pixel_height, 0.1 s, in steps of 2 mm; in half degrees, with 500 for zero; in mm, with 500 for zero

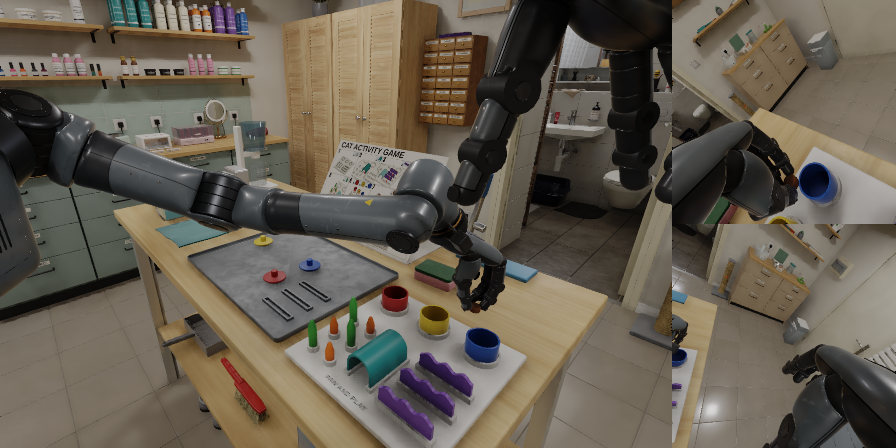R 133 55 202, 0 100 -1, 99 0 12, 96, tips 17 -13 122, 29 106 123, 6 107 125, -18 107 121. L 222 343 498, -2 100 -1, -95 -2 -32, 5, tips 17 -36 123, 25 -63 125, 6 -52 123, -13 -42 58. Camera 1319, -1 38 93, 100 1 0

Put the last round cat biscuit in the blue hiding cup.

R566178632500500500500 L483316476500494499495t501494498i500505499m500501500r500500501
